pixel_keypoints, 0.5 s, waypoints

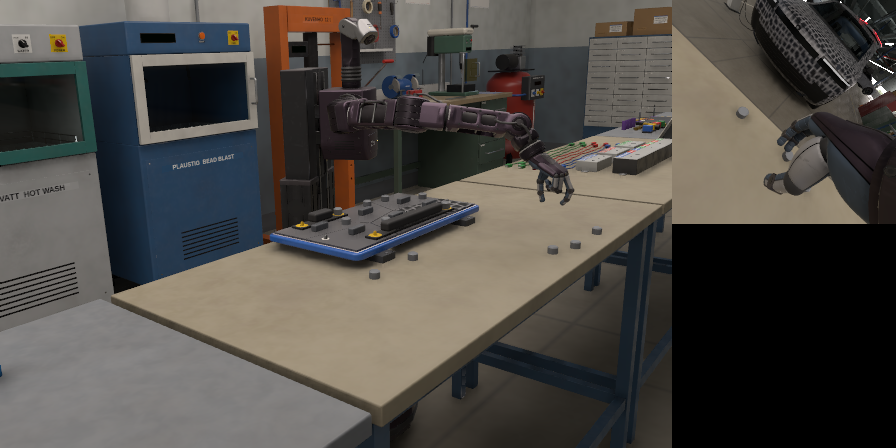R 542 -63 1579, 3 96 26, 80 13 -58, 39, tips 13 13 105, 20 65 105, 5 65 105, -8 34 56, -18 33 50. Base. Camera 468, -3 -96 -26

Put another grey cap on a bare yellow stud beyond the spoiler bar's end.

R717390500703459500726463500t500500500i500500501r500500500l500500499 B575479564
